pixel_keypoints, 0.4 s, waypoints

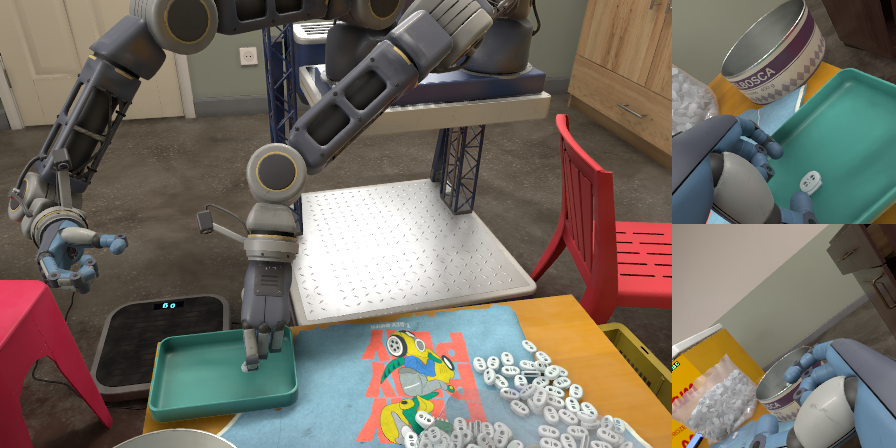R -258 44 614, 95 15 -26, -30 51 -80, 23, tips 14 15 91, 14 64 91, 5 37 62, -9 34 55. L -104 156 664, -17 85 51, -12 -53 84, 24, tips 14 -14 90, 13 -65 91, 5 -37 62, -8 -34 55. Camera 520, -1 -85 -53

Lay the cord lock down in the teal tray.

R189533500287540503260575497t500500500i500500500m500500500r500500500 L450490487438596491439635485t500500500i500500500m500500500r500500500
